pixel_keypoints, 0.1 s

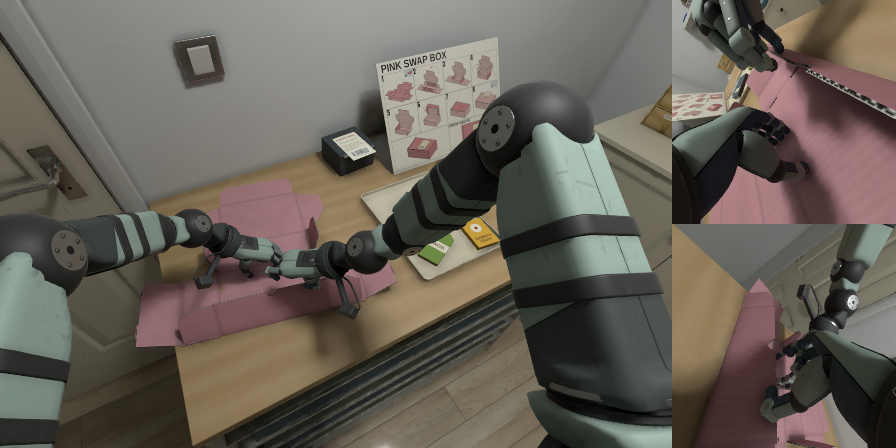R -88 118 654, -25 51 83, -95 -28 -11, 32, tips 12 8 91, 13 70 91, 5 37 62, -8 34 55. L -160 105 734, -1 61 79, -96 21 -17, 46, tips 13 -10 104, 18 -68 105, 3 -68 105, -10 -68 102. Base. Head -14 49. Camera 636, 0 -66 -75

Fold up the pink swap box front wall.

R476541466482594462453579471t499499499i500499500m500500500r500500500 L418532516412583511443572513t500503500i502497501m500500500r500500500 B500500500 E500500
